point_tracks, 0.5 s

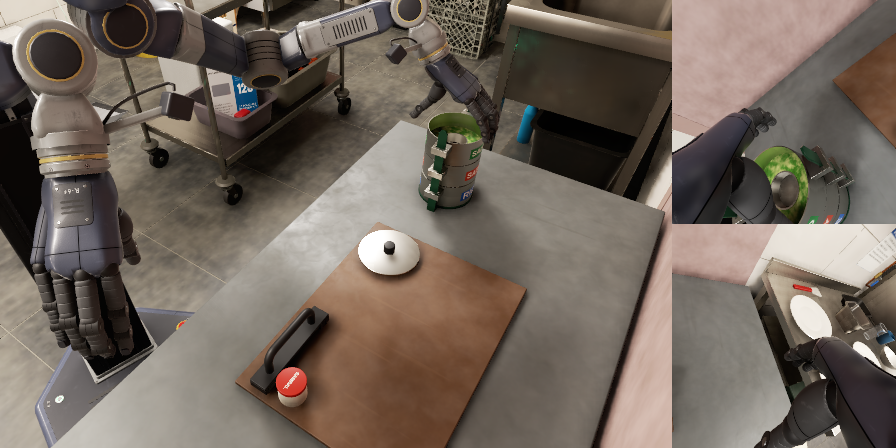R -221 77 530, 1 72 70, 17 69 -71, 96, tips 15 -12 123, 21 106 124, 4 106 125, -13 107 122, -28 104 102. L 221 -186 979, 1 70 71, -84 -38 39, 96, tips 15 29 113, 21 -122 113, 4 -123 115, -13 -123 111, -29 -119 91. Base. Camera 738, -1 -72 -70
0: (84.6, 212.3, 0.447)
1: (131.4, 255.6, 0.571)
2: (117.1, 343.0, 0.489)
3: (0.015, -0.012, 0.123)
4: (0.021, 0.106, 0.124)
5: (0.004, 0.106, 0.125)
6: (-0.013, 0.107, 0.122)
7: (-0.028, 0.104, 0.102)
10: (458.6, 70.9, 0.893)
11: (421.5, 118.6, 1.001)
12: (477.0, 136.7, 0.956)
13: (0.015, 0.029, 0.113)
14: (0.021, -0.122, 0.113)
15: (0.004, -0.123, 0.115)
16: (-0.013, -0.123, 0.111)
17: (-0.029, -0.119, 0.091)
base: (0.000, 0.000, 0.000)

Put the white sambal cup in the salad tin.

0: (84.7, 212.7, 0.447)
1: (131.4, 255.7, 0.571)
2: (117.2, 343.2, 0.489)
10: (453.9, 73.5, 0.876)
11: (416.4, 121.8, 0.984)
12: (472.7, 140.6, 0.939)
14: (0.021, -0.122, 0.114)
15: (0.004, -0.124, 0.114)
17: (-0.028, -0.118, 0.091)
